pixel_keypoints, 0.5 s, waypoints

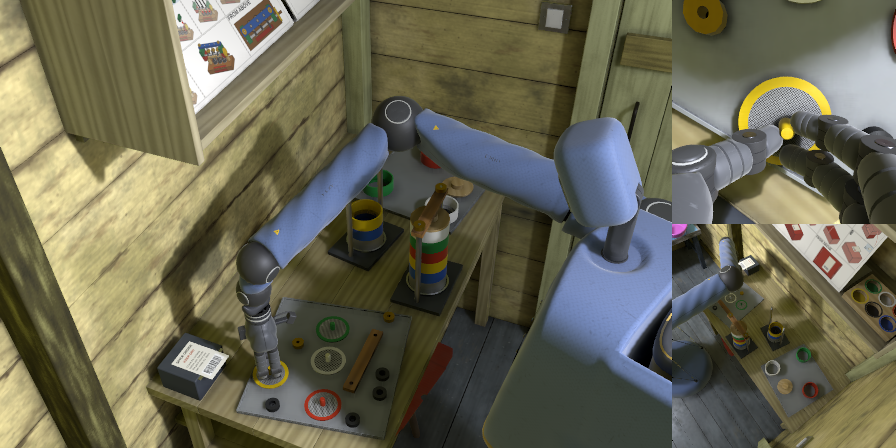R -166 341 1754, 4 76 64, 30 61 -74, 1, tips 0 -13 176, 15 14 179, -15 7 176. Base. Camera 1432, -5 -76 -65

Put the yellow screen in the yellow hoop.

R432610484437660483438666486t500504498i500494498m500500500 B500500500
